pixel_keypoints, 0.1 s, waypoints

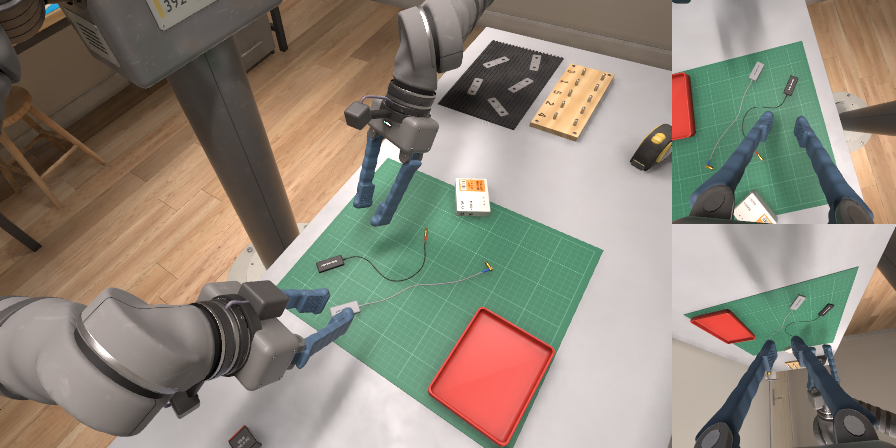R -9 105 491, 55 5 84, -71 -50 50, 24. L 58 -25 643, -23 81 54, -50 -57 65, 34. Camera 594, -12 -58 -81

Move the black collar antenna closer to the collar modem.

R421658504505651504479617503 L511447460485510494495550499
